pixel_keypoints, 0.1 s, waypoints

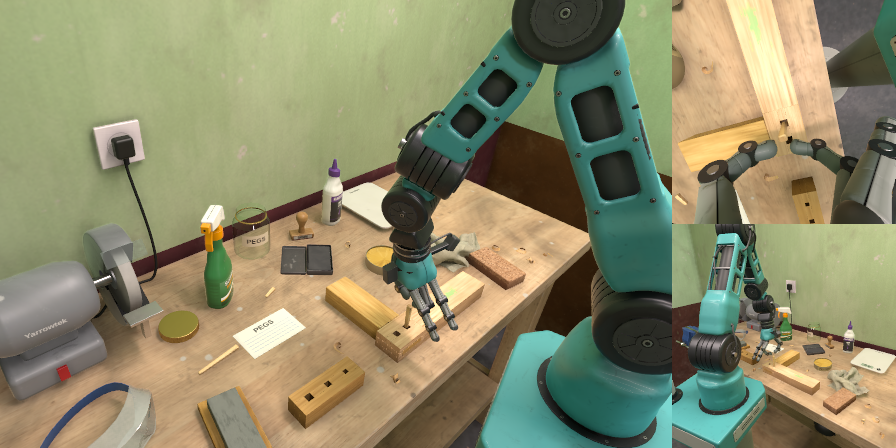R 133 139 822, 10 77 63, 52 50 -69, 11, tips 0 -14 108, 19 86 108, 0 12 109, -19 86 108. Camera 1466, 7 -84 -54

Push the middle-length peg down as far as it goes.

R582534511569609497578621502t500503500i500500500m500495500r500500500
